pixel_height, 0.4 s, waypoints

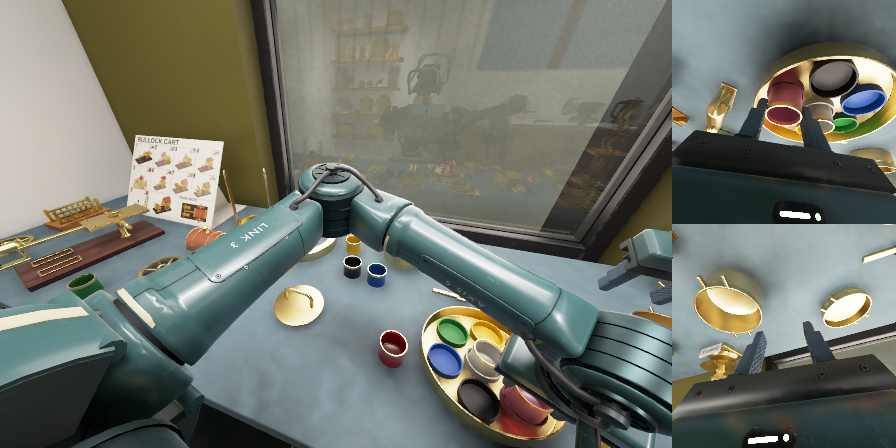R 485 279 259, 19 91 36, -89 0 46, 52. L 278 366 148, 29 91 29, -71 1 70, 45. Base. Camera 415, 0 51 86, 100 0 0

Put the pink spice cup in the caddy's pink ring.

R632288136 L530396039500500500490 B500500500
